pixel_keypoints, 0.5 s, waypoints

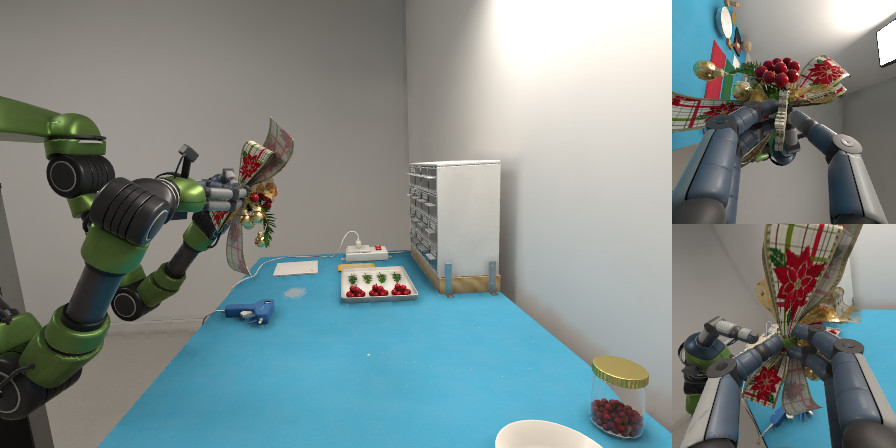R -194 -62 714, 62 -9 78, 75 37 -55, 4, tips 0 -9 142, 12 16 147, -12 7 144. L -212 -64 766, 53 7 -85, -3 -99 -10, 10, tips 0 14 146, 12 -14 147, -12 -13 146. Camera 364, -6 -98 -17

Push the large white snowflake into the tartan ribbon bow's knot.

R342453500398449498403453502t500518491i500480491m500488495 L384453500398446501399460499t500495500i500505500m500505500
